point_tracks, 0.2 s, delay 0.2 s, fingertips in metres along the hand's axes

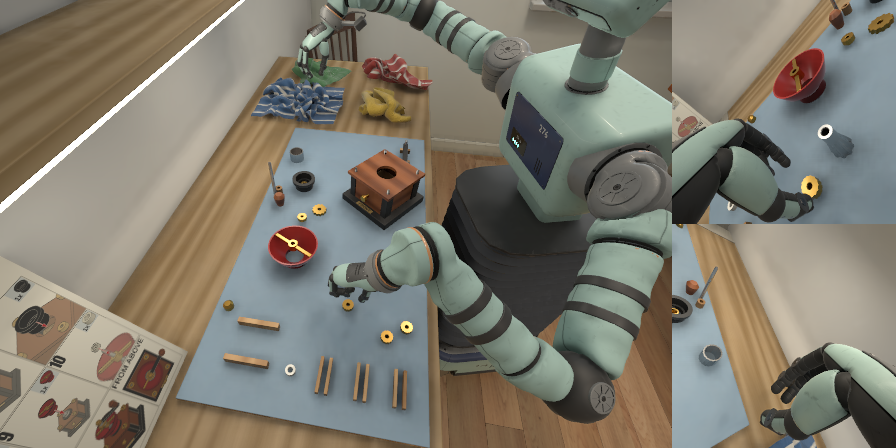R -55 -404 867, 0 65 76, -94 27 -23, 17, tips 12 24 105, 18 54 105, 3 54 105. L 24 130 596, 0 65 76, 98 16 -13, 21, tips 13 -16 105, 13 -62 105, 5 -36 63. Camera 594, 0 -66 -76
0: (311.9, 20.7, 0.776)
1: (321.0, 70.2, 0.872)
2: (307.7, 72.5, 0.863)
3 thumb: (0.012, 0.024, 0.105)
4 index: (0.018, 0.054, 0.105)
5 middle: (0.003, 0.054, 0.105)
10: (350.4, 256.7, 0.505)
11: (359.0, 296.4, 0.593)
12: (337.2, 292.3, 0.598)
13 thumb: (0.013, -0.016, 0.105)
14 index: (0.013, -0.062, 0.105)
15 middle: (0.005, -0.036, 0.063)

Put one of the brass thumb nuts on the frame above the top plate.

0: (312.0, 20.9, 0.777)
1: (321.1, 70.4, 0.872)
2: (307.8, 72.6, 0.864)
3 thumb: (0.013, 0.024, 0.105)
4 index: (0.018, 0.055, 0.105)
5 middle: (0.003, 0.055, 0.105)
10: (349.9, 259.3, 0.510)
11: (358.5, 298.6, 0.598)
12: (336.9, 294.5, 0.604)
